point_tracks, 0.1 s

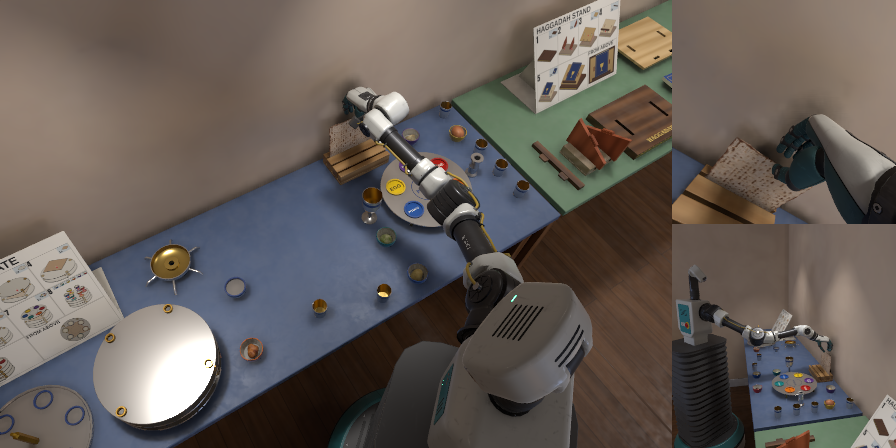R 46 -332 1470, -18 27 94, -51 -85 14, 17, tips 15 31 124, 21 62 125, 4 63 126, -12 64 121, -27 65 109. Base. Camera 1268, 2 -53 -85
0: (359.5, 93.2, 1.357)
1: (353.4, 118.8, 1.468)
2: (347.2, 108.9, 1.473)
3: (0.015, 0.031, 0.124)
4: (0.021, 0.062, 0.125)
5: (0.004, 0.063, 0.126)
6: (-0.012, 0.064, 0.121)
7: (-0.027, 0.065, 0.109)
base: (0.000, 0.000, 0.000)

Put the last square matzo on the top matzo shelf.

0: (358.9, 98.0, 1.373)
1: (352.8, 123.2, 1.483)
2: (346.7, 113.3, 1.489)
4: (0.021, 0.063, 0.125)
5: (0.004, 0.064, 0.125)
